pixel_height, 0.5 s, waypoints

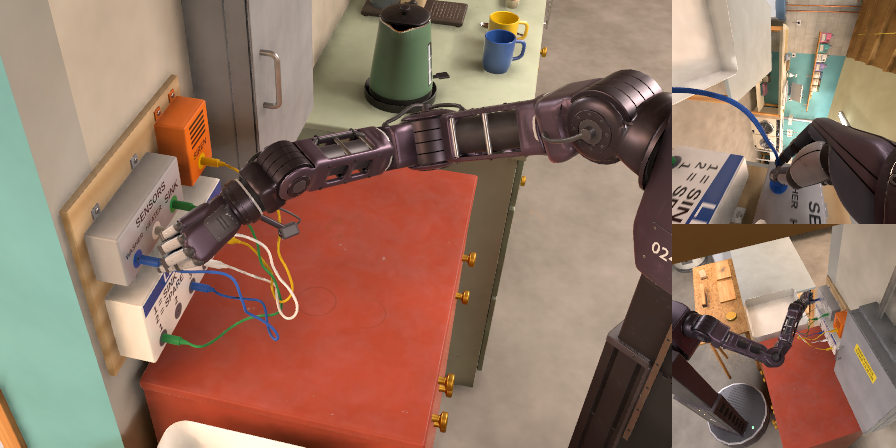R -224 723 744, -80 60 10, -25 -18 -95, 0, tips 12 31 106, 14 47 106, 5 37 62, -8 34 55, -18 33 50. Base. Camera 991, 0 66 75, 100 0 0

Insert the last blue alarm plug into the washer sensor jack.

R162261270t502518493i503481492m500500496r500500497l501500498 B500500500
